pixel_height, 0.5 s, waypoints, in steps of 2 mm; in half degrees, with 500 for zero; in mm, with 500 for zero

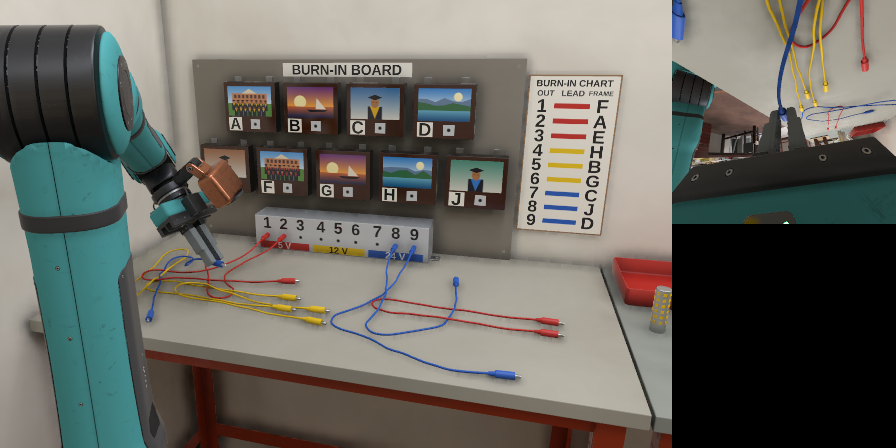R -231 373 977, 54 78 -31, 49 1 87, 11. Camera 1277, 0 30 95, 100 1 0

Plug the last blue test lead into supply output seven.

R280230469503423509489
